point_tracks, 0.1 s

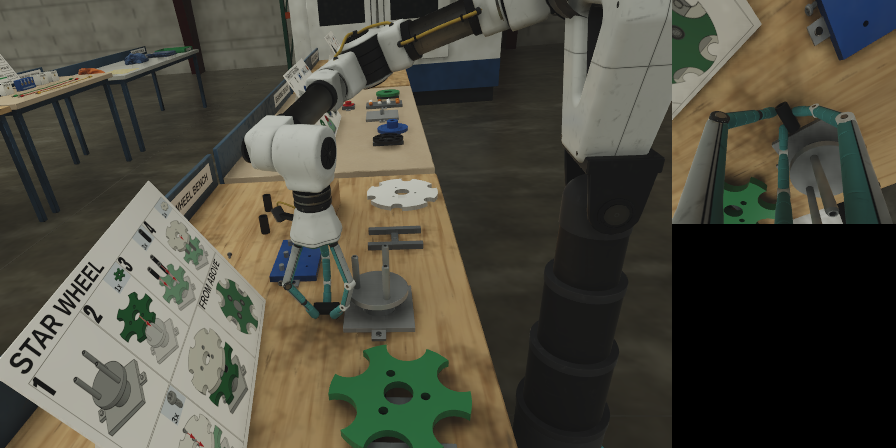R -19 150 811, 8 89 46, 91 -25 32, 25, tips 0 -19 199, 18 10 199, -16 8 199. Base. Camera 515, -9 -89 -45
0: (317.6, 249.6, 0.756)
1: (312.5, 311.9, 0.804)
2: (336.1, 303.9, 0.818)
3: (0.000, -0.019, 0.199)
4: (0.018, 0.010, 0.199)
5: (-0.016, 0.008, 0.199)
base: (0.000, 0.000, 0.000)

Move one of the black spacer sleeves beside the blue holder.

0: (317.6, 249.6, 0.756)
1: (317.2, 310.3, 0.806)
2: (331.6, 305.4, 0.815)
3: (0.000, -0.012, 0.197)
4: (0.006, 0.004, 0.196)
5: (-0.007, 0.005, 0.196)
